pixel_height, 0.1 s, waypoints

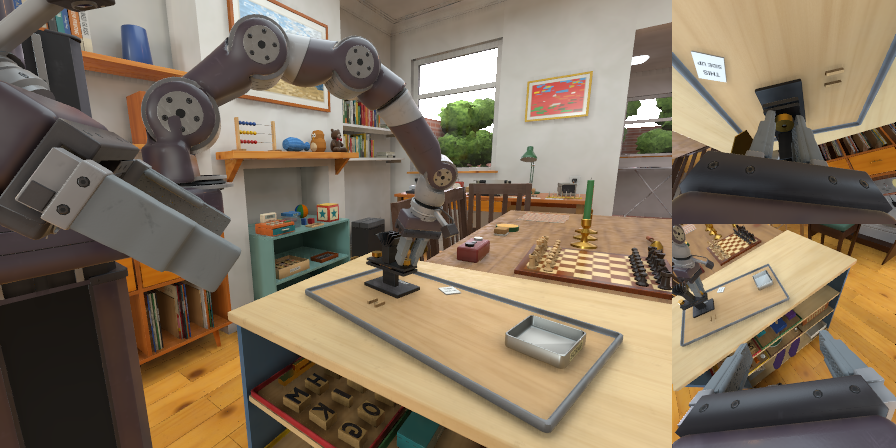R -92 49 222, 73 62 30, 36 3 -93, 94. L 165 229 747, -23 93 29, -95 -16 -25, 26. Base. Camera 326, -1 18 98, 100 3 0

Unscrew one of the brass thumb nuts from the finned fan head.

R208238277500500500500 L406258097506477493498 B500500500
